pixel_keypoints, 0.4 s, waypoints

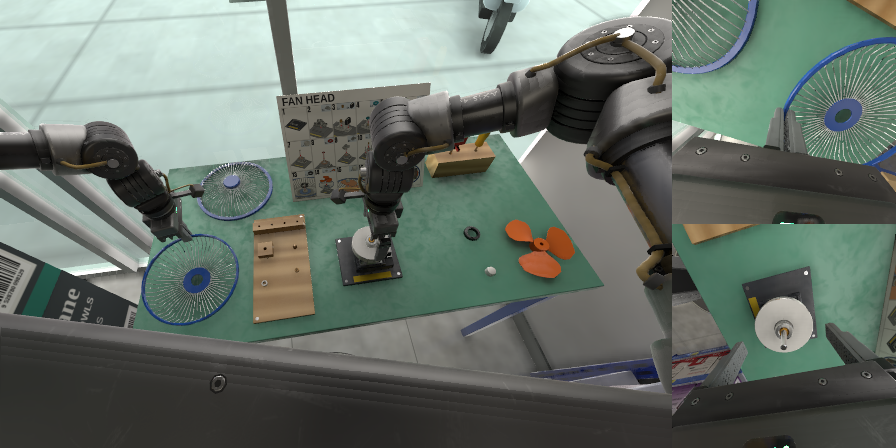R 88 22 644, 0 53 85, -15 -84 52, 110. L -388 30 713, 0 53 85, 30 81 -50, 4. Camera 695, 0 -53 -85

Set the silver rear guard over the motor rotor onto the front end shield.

R549449444547526468535476439 L344452450368501458367494454
